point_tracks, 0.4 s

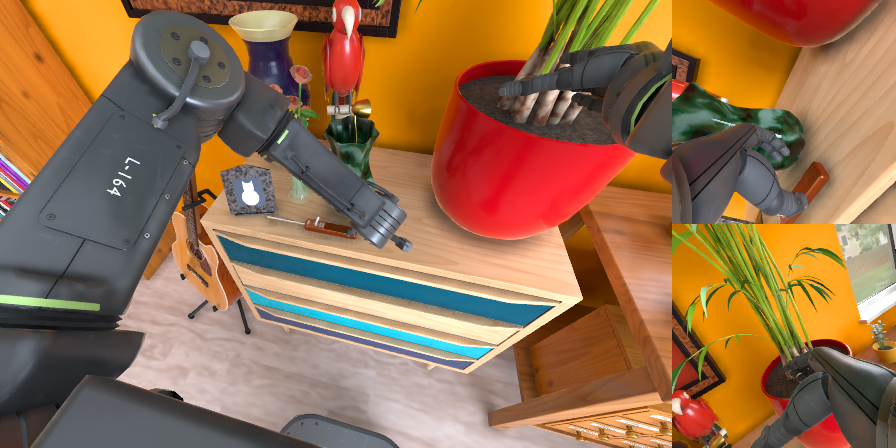R 220 -159 295, -46 -37 81, 85 -44 29, 81, tips 13 -10 103, 18 89 104, 3 90 105, -11 90 102, -24 88 86. L 38 -7 625, -35 42 84, -24 82 -52, 48, tips 13 -9 104, 20 -69 106, 5 -70 105, -8 -34 56, -18 -33 50. Camera 1372, 0 -65 -76
0: (718.4, 62.9, 0.198)
1: (509.1, 88.3, 0.281)
2: (569.1, 61.9, 0.310)
3: (0.013, -0.010, 0.103)
4: (0.018, 0.089, 0.104)
5: (0.003, 0.090, 0.105)
6: (-0.011, 0.090, 0.102)
7: (-0.024, 0.088, 0.086)
10: (376.7, 192.6, 0.525)
11: (348.5, 232.5, 0.608)
12: (354.7, 208.1, 0.643)
13: (0.013, -0.009, 0.104)
14: (0.020, -0.069, 0.106)
15: (0.005, -0.070, 0.105)
16: (-0.008, -0.034, 0.056)
17: (-0.018, -0.033, 0.050)

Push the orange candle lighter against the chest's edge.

0: (718.4, 63.1, 0.198)
1: (509.1, 88.3, 0.281)
2: (569.1, 61.9, 0.310)
10: (374.9, 196.5, 0.536)
11: (348.2, 232.9, 0.622)
12: (353.3, 212.9, 0.651)
13: (0.013, -0.023, 0.102)
14: (0.020, -0.063, 0.105)
15: (0.005, -0.064, 0.104)
16: (-0.008, -0.034, 0.055)
17: (-0.018, -0.033, 0.049)
